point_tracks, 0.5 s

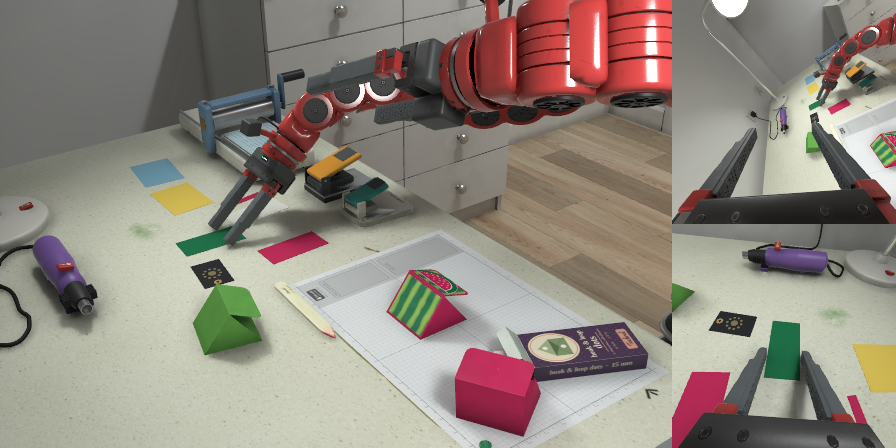R -177 8 1299, -61 79 0, -51 -39 76, 50. L 17 -122 806, -66 4 75, 74 23 64, 80. Camera 637, -4 -88 -48
0: (269.5, 167.9, 1.299)
1: (232.5, 237.0, 1.273)
2: (214.5, 219.5, 1.326)
10: (445.7, 77.6, 0.716)
11: (388.2, 114.7, 0.838)
12: (314.5, 81.4, 0.775)

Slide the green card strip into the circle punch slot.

0: (292.5, 171.4, 1.283)
1: (252.8, 240.3, 1.267)
2: (239.1, 222.6, 1.319)
10: (445.5, 77.6, 0.716)
11: (387.9, 114.7, 0.838)
12: (314.2, 81.5, 0.775)
